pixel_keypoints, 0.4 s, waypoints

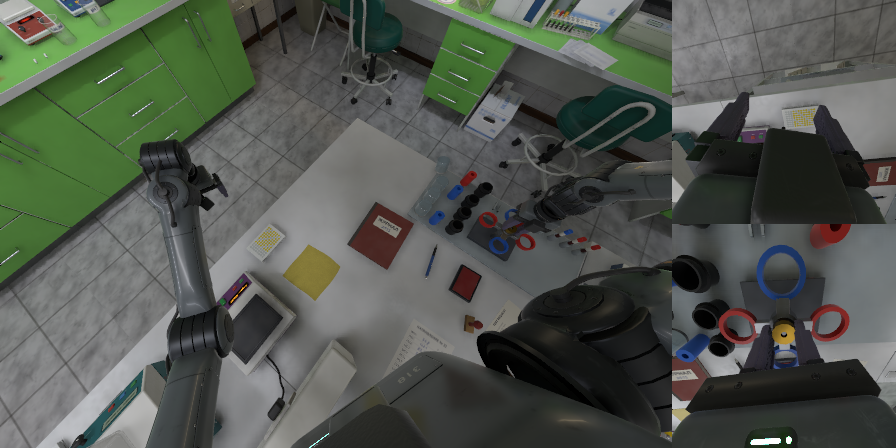R 582 13 737, 1 36 93, 87 46 -18, 31. L -379 -72 655, -16 29 94, 84 -46 29, 94. Camera 812, 0 -36 -93

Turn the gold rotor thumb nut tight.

R706482500672496504677513496 L351432500
